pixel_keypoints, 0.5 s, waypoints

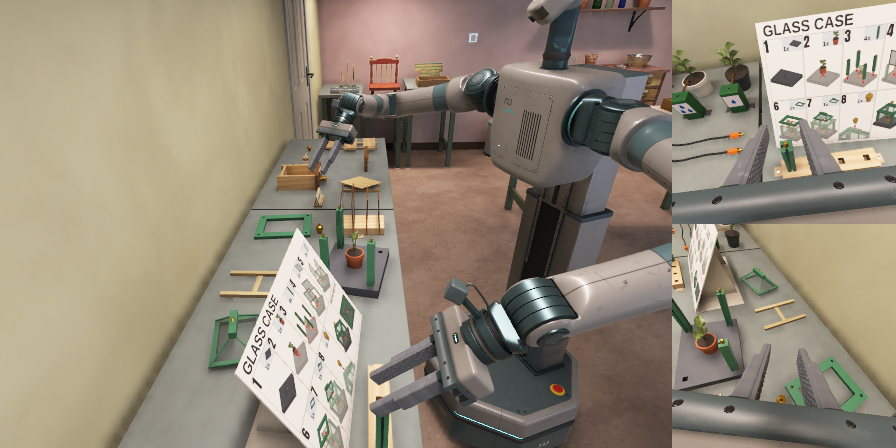R -59 -181 1285, -44 87 -21, -80 -27 54, 40. L 68 257 606, -74 56 38, 8 -49 87, 46. Base. Camera 724, -4 -87 -49

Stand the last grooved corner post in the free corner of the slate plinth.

R497370500 L605741550541759544543815548 B500500500
